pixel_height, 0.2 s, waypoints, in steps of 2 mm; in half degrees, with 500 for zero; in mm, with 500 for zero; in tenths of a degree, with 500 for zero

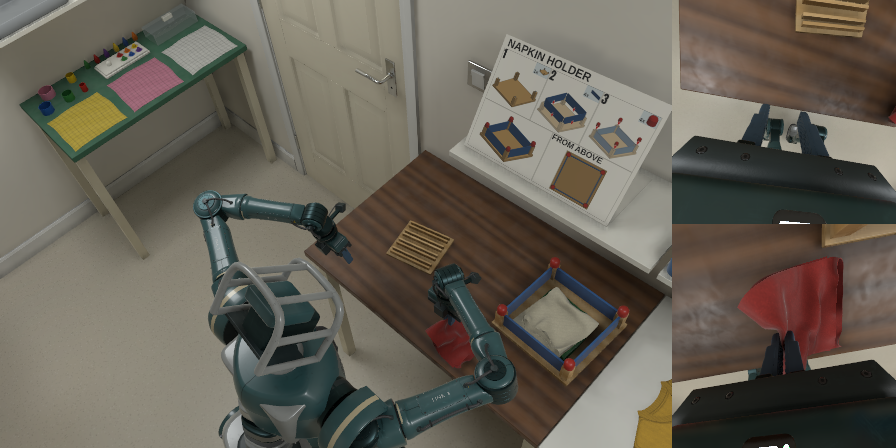R 97 1540 841, 1 100 -1, 69 -1 -72, 5. L -189 1467 1035, 24 97 5, 68 -13 -72, 40. Base. Camera 2369, -11 78 61, 99 14 0

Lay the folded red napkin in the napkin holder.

R450317421501500501501 B500500500
